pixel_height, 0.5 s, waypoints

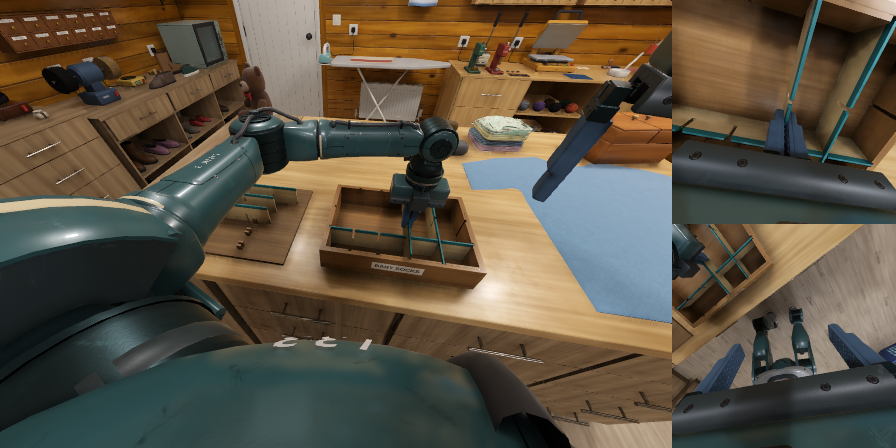R 250 127 142, 0 100 0, 85 0 -52, 110. L 173 387 381, 0 100 1, 98 0 -17, 3. Base. Head 32 46. Camera 457, 0 72 70, 100 0 0

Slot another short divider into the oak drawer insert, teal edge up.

R630207330 L405227052500500500497 B500500500
